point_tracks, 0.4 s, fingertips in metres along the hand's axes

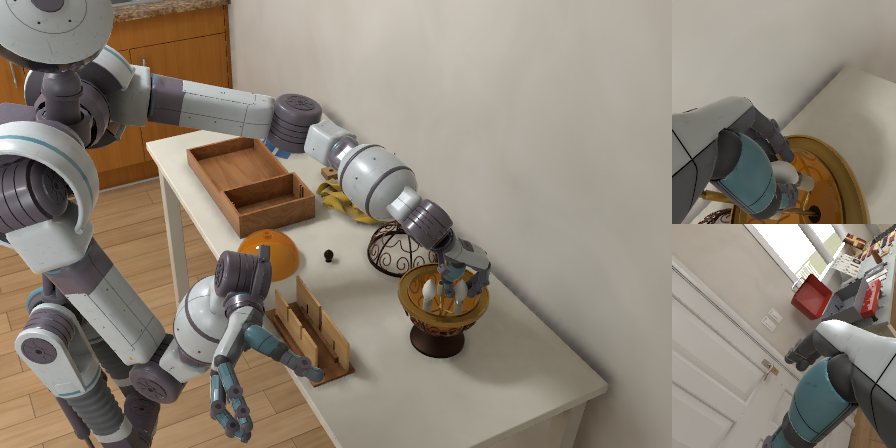R -84 259 1163, 68 62 -39, -70 41 -58, 119, tips 21 -14 152, 30 130 154, 6 130 155. L 290 153 1817, -8 71 70, -94 17 -28, 27, tips 21 -35 153, 34 -82 154, 9 -83 154. Base. Camera 1379, 2 -80 -59
0: (227.6, 342.6, 1.210)
1: (311.9, 372.8, 1.203)
2: (242.3, 423.2, 1.122)
3 thumb: (0.021, -0.014, 0.152)
4 index: (0.030, 0.130, 0.154)
5 middle: (0.006, 0.130, 0.155)
10: (470.1, 253.7, 1.733)
11: (450.4, 290.7, 1.811)
12: (468.5, 286.8, 1.824)
13 thumb: (0.021, -0.035, 0.153)
14 index: (0.034, -0.082, 0.154)
15 middle: (0.009, -0.083, 0.154)
base: (0.000, 0.000, 0.000)

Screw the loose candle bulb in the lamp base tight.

0: (227.7, 343.0, 1.210)
1: (312.0, 373.1, 1.203)
2: (242.5, 423.6, 1.122)
10: (475.5, 251.8, 1.737)
11: (457.3, 293.2, 1.802)
12: (463.3, 284.7, 1.827)
13 thumb: (0.023, -0.046, 0.150)
14 index: (0.033, -0.078, 0.153)
15 middle: (0.009, -0.078, 0.153)
